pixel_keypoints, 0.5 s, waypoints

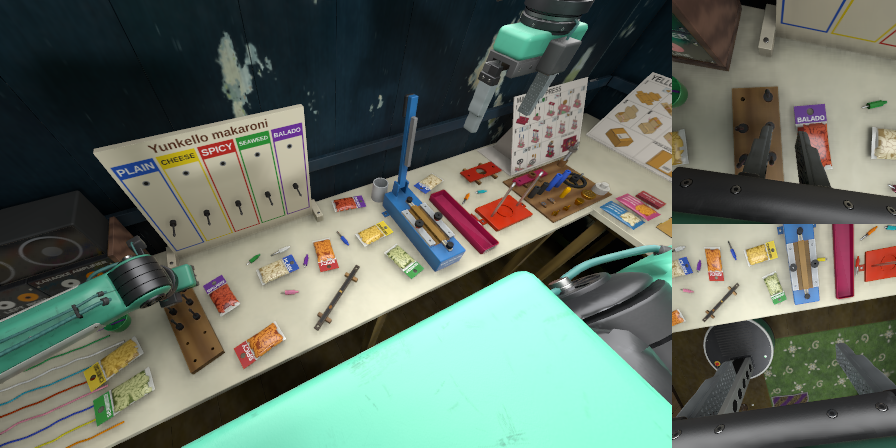R 265 -176 441, -1 63 77, 90 -33 28, 110. L -377 152 669, -20 26 95, 90 -32 28, 26. Base. Camera 747, 1 -63 -78

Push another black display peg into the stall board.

R707202500632349500691322500 L326585540359613504339625504
